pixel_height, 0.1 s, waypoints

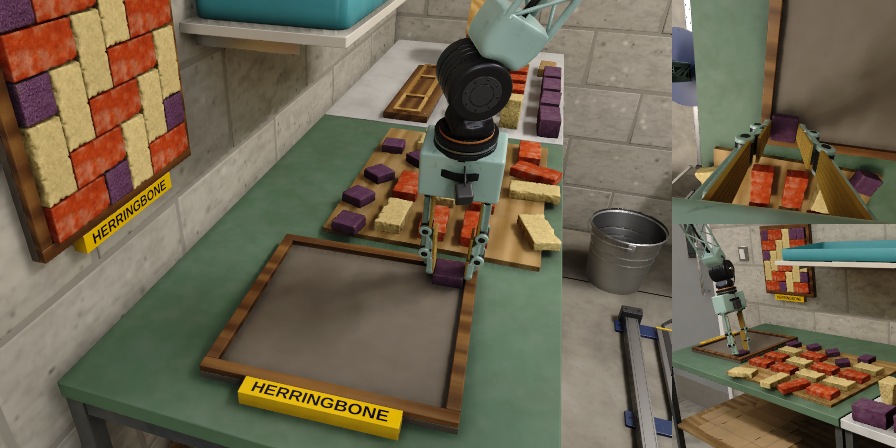R 200 567 816, 5 98 17, -96 0 27, 51. Base. Camera 622, 0 52 85, 100 -1 0

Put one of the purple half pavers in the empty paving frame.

R450260053499500501489 B500500500
